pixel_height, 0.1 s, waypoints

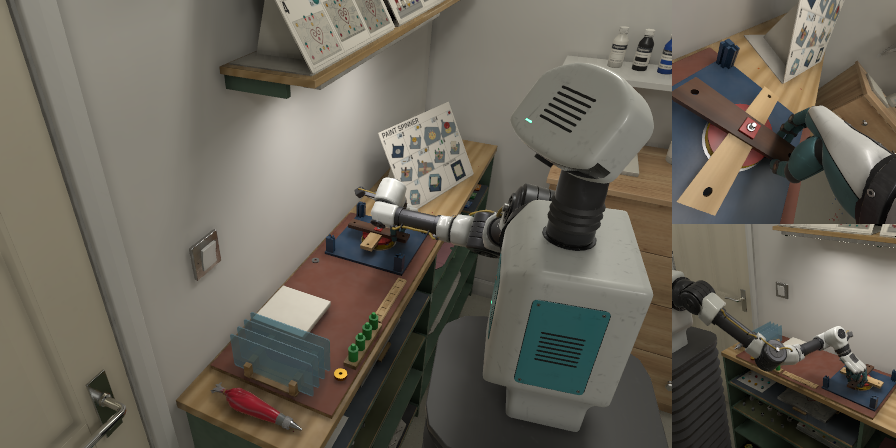R 180 902 1359, 3 100 -2, 44 0 90, 32, tips 15 21 125, 24 69 125, 7 69 125, -10 43 56, -22 41 51. Base. Camera 970, -1 54 84, 100 1 0

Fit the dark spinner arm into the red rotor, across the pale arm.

R396233066500500500485t503528492i498485495m499487495r500500500l501499501 B500500500
